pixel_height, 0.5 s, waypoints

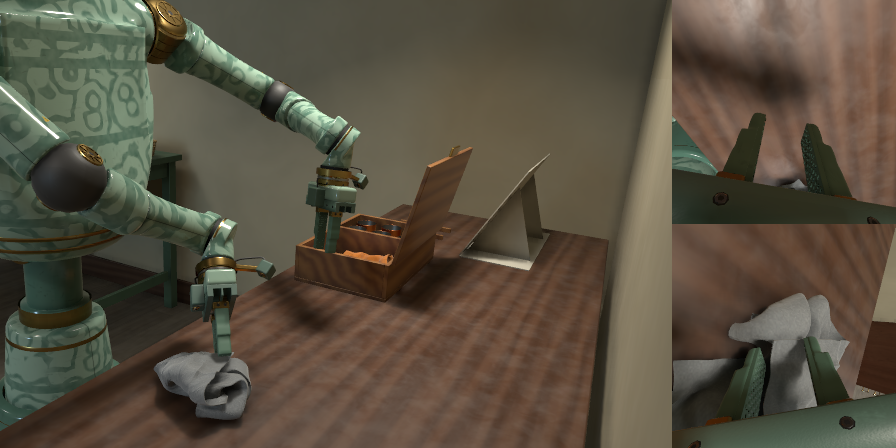R -149 458 818, 21 69 -69, 21 -73 -65, 35. L 1 360 1095, -6 99 -15, 54 -10 -84, 33. Base. Camera 516, 2 28 96, 100 -7 0

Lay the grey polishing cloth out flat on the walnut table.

R222354058500500500493 L323244156 B500499500
